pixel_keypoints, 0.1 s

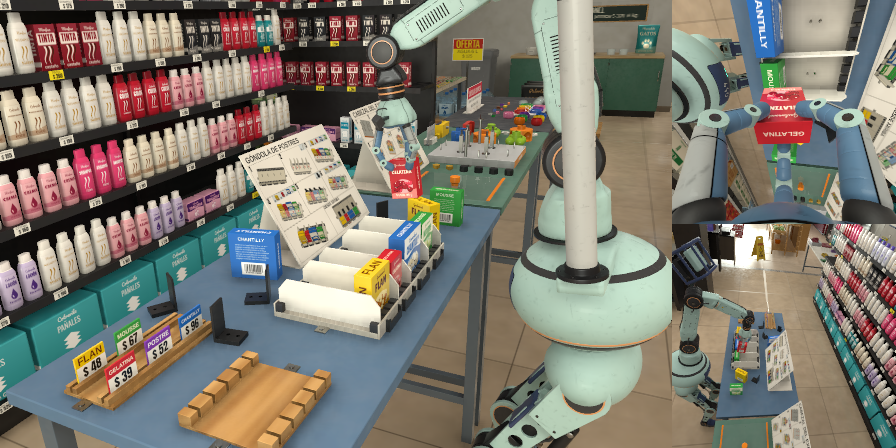R 151 -139 1295, 17 94 30, -51 -17 84, 41, tips 0 -27 145, 23 10 145, -29 17 147. Base. Camera 565, -3 -94 -35

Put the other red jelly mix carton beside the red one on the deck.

R549334476565413482549413467t500503499i494500498m512492496 B500500500
